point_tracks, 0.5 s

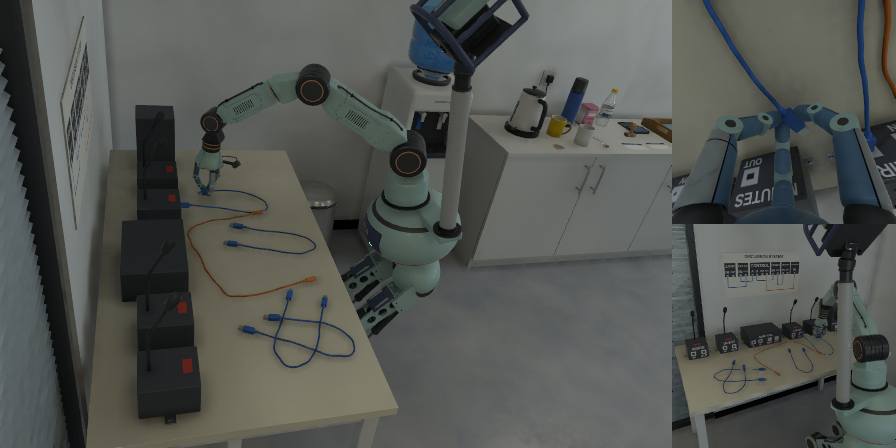R -444 -120 1969, -22 84 49, -52 32 -79, 10, tips 0 -12 144, 20 10 146, -5 1 144. Base. Camera 1821, 14 -83 -54
0: (209.0, 156.2, 1.911)
1: (208.2, 186.7, 1.981)
2: (202.0, 189.1, 1.958)
3: (0.000, -0.012, 0.144)
4: (0.020, 0.010, 0.146)
5: (-0.005, 0.001, 0.144)
base: (0.000, 0.000, 0.000)

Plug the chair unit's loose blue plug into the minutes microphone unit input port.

0: (205.2, 148.0, 1.929)
1: (204.1, 179.3, 1.994)
2: (199.3, 180.4, 1.980)
3: (0.000, -0.003, 0.139)
4: (0.001, -0.004, 0.135)
5: (0.008, 0.003, 0.138)
